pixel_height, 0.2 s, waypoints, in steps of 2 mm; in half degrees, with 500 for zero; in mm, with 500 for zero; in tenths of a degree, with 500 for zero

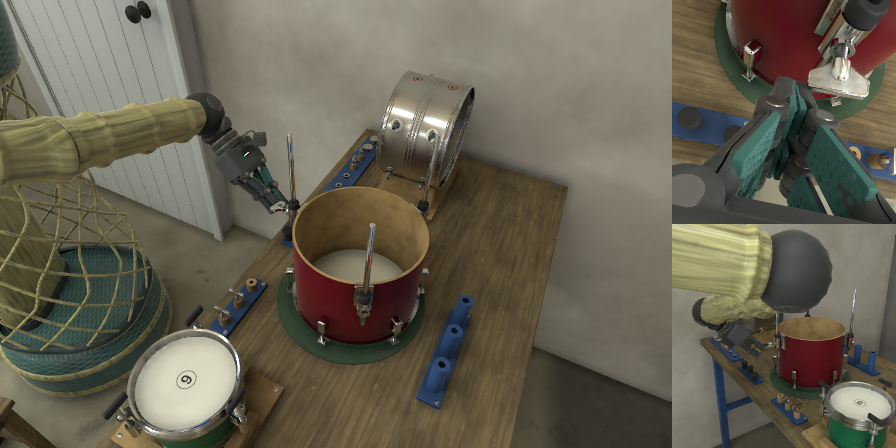R -117 643 710, 61 71 -35, -49 -1 -87, 0. Base. Camera 1556, 1 70 71, 100 -2 0

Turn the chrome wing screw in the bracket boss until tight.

R275193468500500500501 B500500500
